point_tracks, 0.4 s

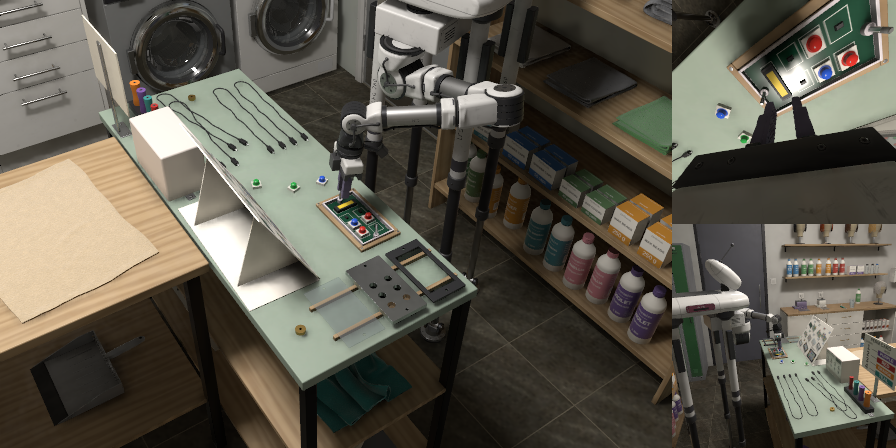R 19 -89 1894, -11 75 65, 26 66 -71, 23. Base. Camera 1287, 2 -74 -68
0: (348.1, 151.9, 1.816)
1: (340.2, 184.0, 1.910)
2: (344.6, 194.2, 1.879)
base: (0.000, 0.000, 0.000)

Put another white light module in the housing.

0: (328.6, 133.5, 1.874)
1: (330.3, 164.9, 1.971)
2: (325.0, 174.3, 1.941)
